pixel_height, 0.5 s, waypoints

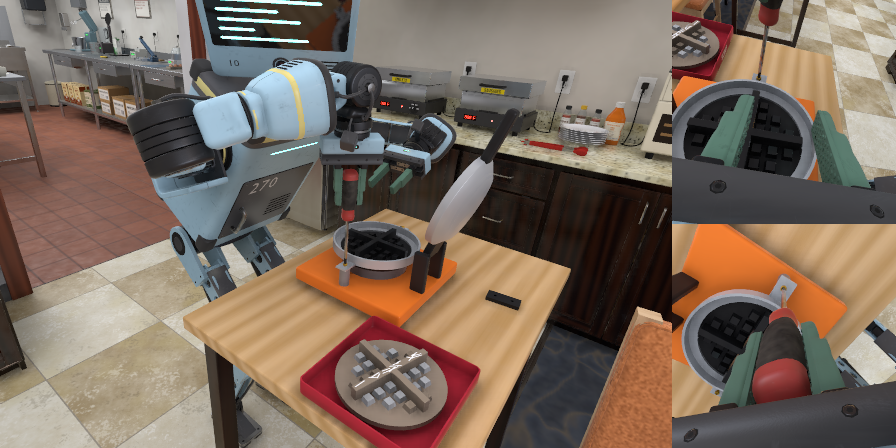R 38 287 732, 1 100 2, -99 2 -13, 29. L 125 312 889, -59 38 -71, -77 0 64, 49. Base. Camera 520, 2 42 91, 100 -5 0

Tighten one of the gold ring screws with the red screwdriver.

R348199229502630500471 L383184208 B500500500
